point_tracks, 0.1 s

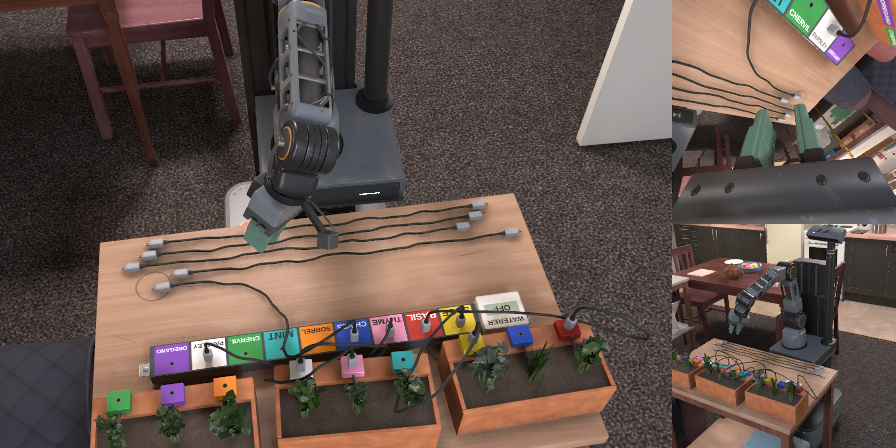R -115 17 1172, -40 66 64, -50 43 -76, 24. Base. Camera 1886, 0 -61 -79
0: (289.2, 180.3, 1.096)
1: (269.4, 227.6, 1.189)
2: (253.2, 240.1, 1.155)
base: (0.000, 0.000, 0.000)

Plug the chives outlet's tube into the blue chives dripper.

0: (276.1, 186.0, 1.108)
1: (249.1, 227.5, 1.200)
2: (235.8, 241.9, 1.166)
